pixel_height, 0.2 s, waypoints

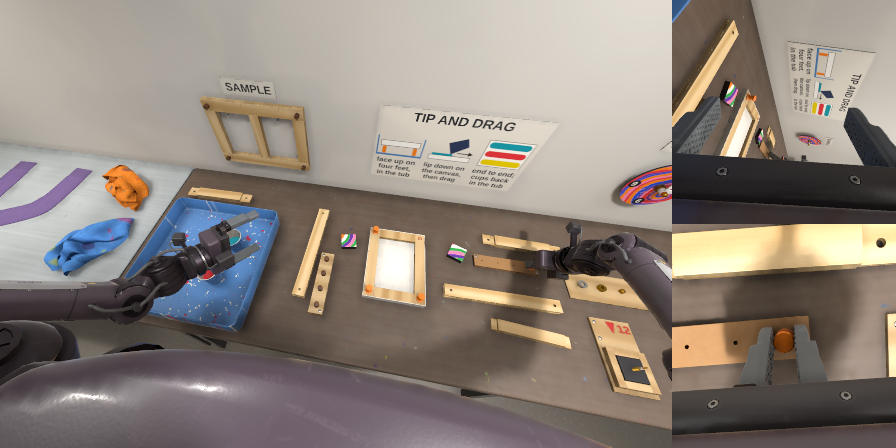R 597 733 358, 7 93 37, 98 0 -18, 18. L -207 563 364, 69 26 67, 19 -97 18, 110. Base. Camera 766, 0 82 57, 100 0 0

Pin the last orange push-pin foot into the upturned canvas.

R533264033500499500482 L252232203 B500500500
